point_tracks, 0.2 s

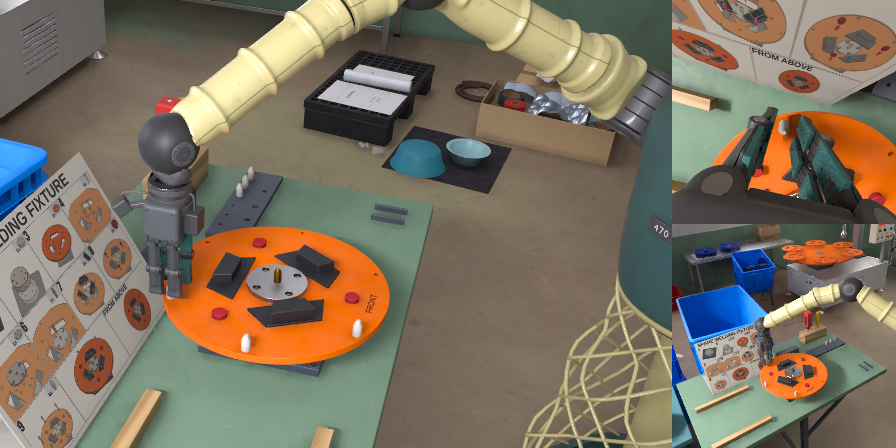R -257 84 1357, -9 86 50, 21 -48 85, 29. Base. Camera 911, 9 -86 -51
0: (169.1, 209.8, 1.296)
1: (163.8, 285.1, 1.336)
2: (175.6, 268.6, 1.377)
base: (0.000, 0.000, 0.000)

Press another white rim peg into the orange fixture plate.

0: (170.4, 194.8, 1.291)
1: (165.2, 270.8, 1.331)
2: (176.9, 254.6, 1.372)
